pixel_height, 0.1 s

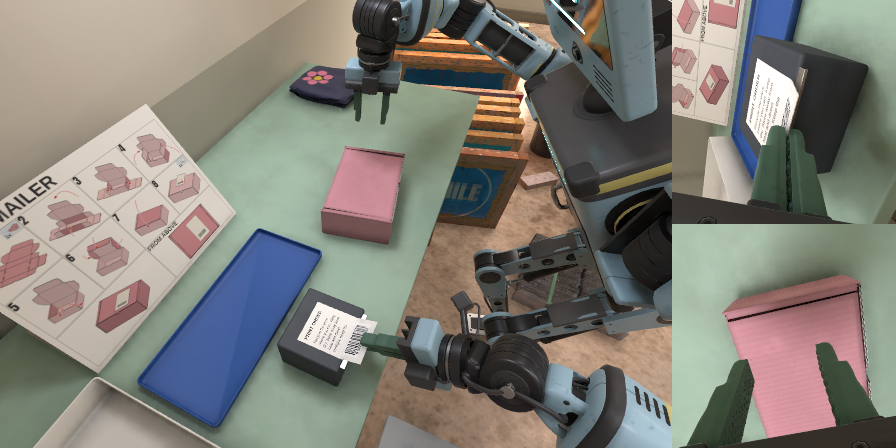R 73 454 726, 0 100 0, 97 0 -24, 47. L 46 550 232, -81 45 37, 41 89 -19, 1. Base. Camera 641, -1 75 66, 100 2 0

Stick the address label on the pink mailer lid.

R369116187500500500500 L368342086499500498499 B500500500
